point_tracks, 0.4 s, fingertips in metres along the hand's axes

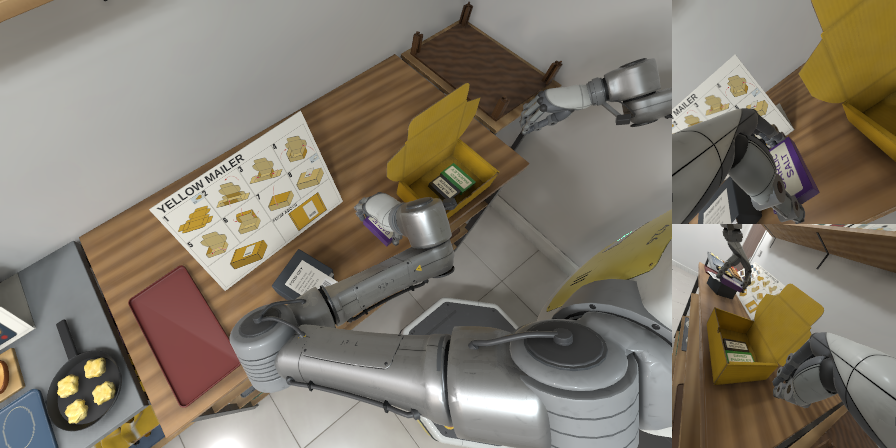R 526 -261 944, -26 38 89, -96 -20 -19, 0, tips 18 47 134, 25 59 136, 7 55 135, -12 55 131. L 115 -1 855, 4 43 90, 63 69 -36, 84, tips 10 4 134, 26 -99 138, 6 -93 136, -11 -95 131. Base. Camera 916, -5 -43 -90
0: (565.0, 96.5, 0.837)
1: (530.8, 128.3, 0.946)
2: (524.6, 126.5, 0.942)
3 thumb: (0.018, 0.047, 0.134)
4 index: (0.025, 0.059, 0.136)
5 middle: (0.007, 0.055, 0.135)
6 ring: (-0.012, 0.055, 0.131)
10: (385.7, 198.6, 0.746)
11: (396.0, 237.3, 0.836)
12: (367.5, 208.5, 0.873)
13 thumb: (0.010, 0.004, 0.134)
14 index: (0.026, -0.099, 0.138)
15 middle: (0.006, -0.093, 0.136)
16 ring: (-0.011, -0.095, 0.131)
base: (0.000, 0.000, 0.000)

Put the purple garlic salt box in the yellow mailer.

0: (565.1, 96.4, 0.837)
1: (530.8, 128.3, 0.946)
2: (524.6, 126.4, 0.942)
3 thumb: (0.018, 0.051, 0.133)
4 index: (0.025, 0.056, 0.135)
5 middle: (0.006, 0.053, 0.134)
6 ring: (-0.012, 0.056, 0.132)
10: (420.6, 173.9, 0.774)
11: (424.4, 212.0, 0.867)
12: (400.4, 188.5, 0.899)
13 thumb: (0.000, -0.014, 0.135)
14 index: (0.026, -0.098, 0.138)
15 middle: (0.006, -0.082, 0.134)
